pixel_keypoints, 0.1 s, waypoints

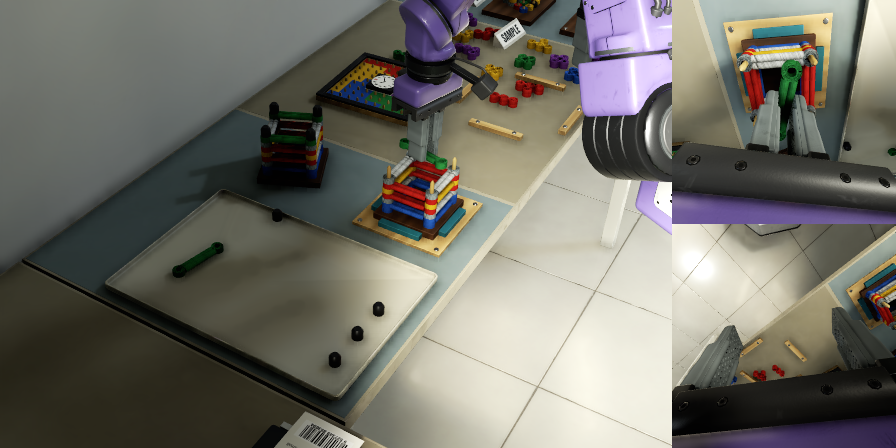R 387 -244 1249, 0 79 62, -88 29 -37, 94. L 128 -112 1299, -1 79 61, -74 41 -54, 14. Base. Camera 1622, 0 -79 -62

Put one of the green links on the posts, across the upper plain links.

R789130500802228500740255500 L603260521593375520602361521 B500500500
